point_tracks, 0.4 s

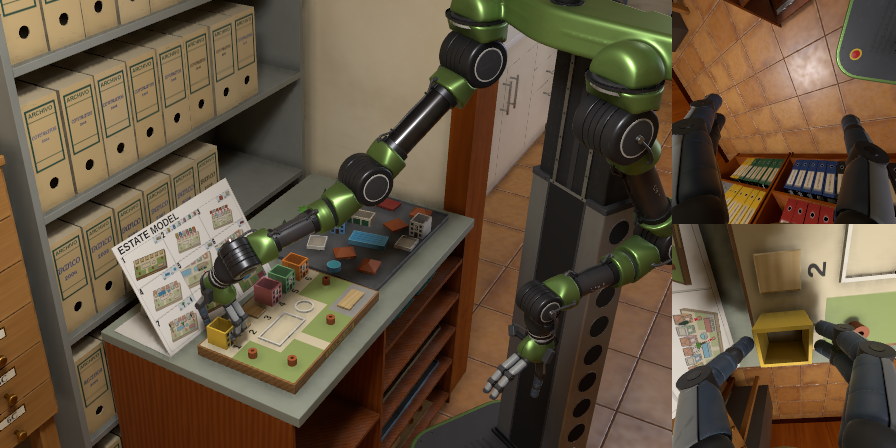R -275 249 1977, 0 86 52, 87 26 -42, 67, tips 0 -42 145, 12 42 146, -12 42 146. L 397 372 1830, -38 88 28, 79 14 60, 126, tips 0 75 145, 12 -74 147, -12 -74 147. Base. Camera 2095, 0 -85 -52
0: (217.0, 285.9, 1.915)
1: (206.2, 321.0, 1.995)
2: (235.4, 332.2, 1.958)
3: (0.000, -0.042, 0.145)
4: (0.012, 0.042, 0.146)
5: (-0.012, 0.042, 0.146)
10: (537.3, 344.8, 1.796)
11: (534.1, 390.7, 1.874)
12: (491.2, 389.2, 1.786)
13: (0.000, 0.075, 0.145)
14: (0.012, -0.074, 0.147)
15: (-0.012, -0.074, 0.147)
base: (0.000, 0.000, 0.000)

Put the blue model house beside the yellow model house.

0: (217.3, 274.2, 1.905)
1: (206.7, 310.0, 1.986)
2: (235.8, 321.3, 1.948)
3: (0.000, -0.043, 0.145)
10: (537.2, 344.9, 1.796)
11: (534.0, 390.8, 1.874)
12: (491.1, 389.3, 1.786)
